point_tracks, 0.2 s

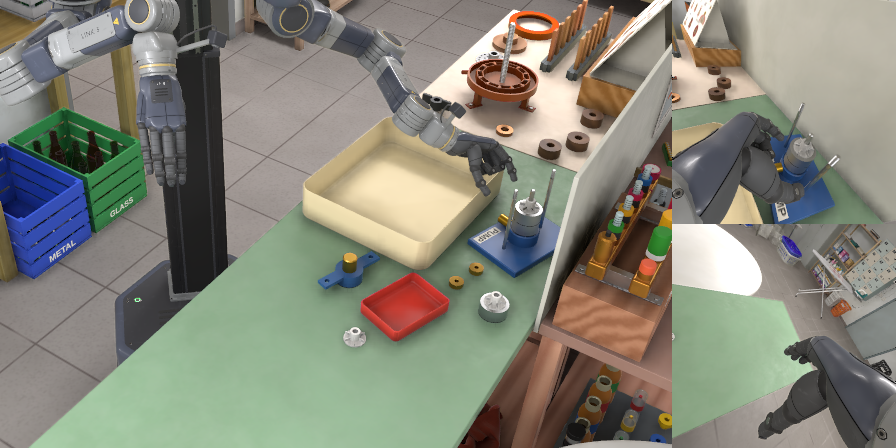R -269 -112 1492, -5 77 64, 21 63 -75, 96, tips 15 -12 123, 21 106 124, 4 106 125, -13 107 122, -28 104 102. L 348 -88 1900, 45 89 -3, -77 37 -51, 46, tips 15 -5 125, 15 -89 126, 6 -43 74, -10 -40 66, -21 -39 59. Base. Camera 1268, 5 -77 -64
0: (169.3, 94.2, 1.415)
1: (171.9, 136.6, 1.535)
2: (176.9, 176.5, 1.449)
3: (0.015, -0.012, 0.123)
4: (0.021, 0.106, 0.124)
5: (0.004, 0.106, 0.125)
6: (-0.013, 0.107, 0.122)
7: (-0.028, 0.104, 0.102)
10: (472.6, 131.6, 1.904)
11: (487.8, 187.0, 1.883)
12: (508.8, 176.2, 1.917)
13: (0.015, -0.005, 0.125)
14: (0.015, -0.089, 0.126)
15: (0.006, -0.043, 0.074)
16: (-0.010, -0.040, 0.066)
17: (-0.021, -0.039, 0.059)
base: (0.000, 0.000, 0.000)

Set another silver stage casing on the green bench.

0: (169.2, 94.1, 1.415)
1: (171.9, 136.5, 1.535)
2: (176.8, 176.4, 1.448)
10: (482.0, 130.6, 1.923)
11: (497.2, 185.4, 1.902)
12: (517.8, 174.7, 1.936)
13: (0.015, -0.004, 0.125)
15: (0.006, -0.043, 0.073)
16: (-0.010, -0.040, 0.065)
